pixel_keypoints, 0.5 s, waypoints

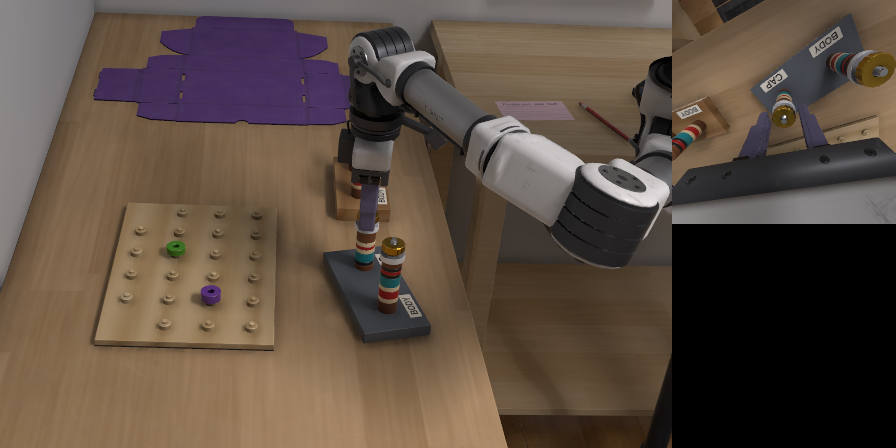R 43 -16 1484, -6 85 53, -10 52 -85, 38. Base. Camera 866, 6 -85 -52

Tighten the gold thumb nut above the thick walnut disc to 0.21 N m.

R538361499522465498540497501
